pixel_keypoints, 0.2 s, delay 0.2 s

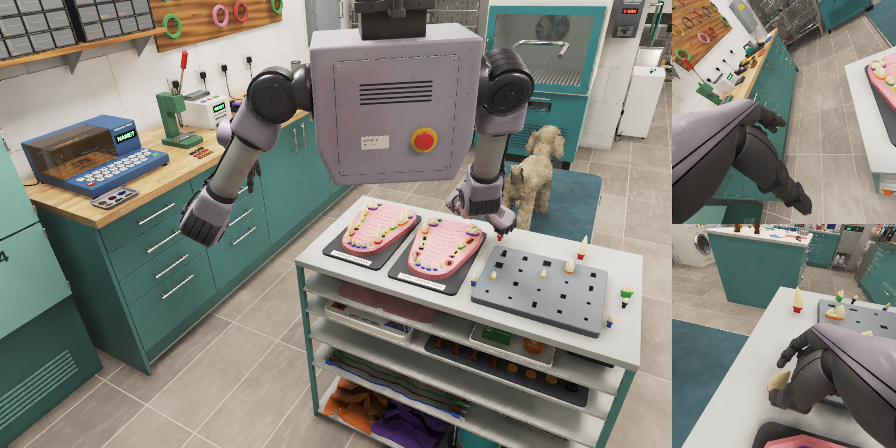R 576 11 1594, 24 52 82, 82 35 -46, 18, tips 15 23 124, 23 70 126, 5 43 75, -11 40 66, -27 38 60. L -262 -136 1455, 5 85 52, 1 52 -85, 96, tips 15 12 123, 26 -105 124, 5 -106 125, -16 -106 122, -40 -102 103. Base. Camera 922, -5 -85 -52

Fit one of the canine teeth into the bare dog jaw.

R665485509658510507666515510t500506500i500492500m500500500r500500500l500499499 L411381500 B500500500
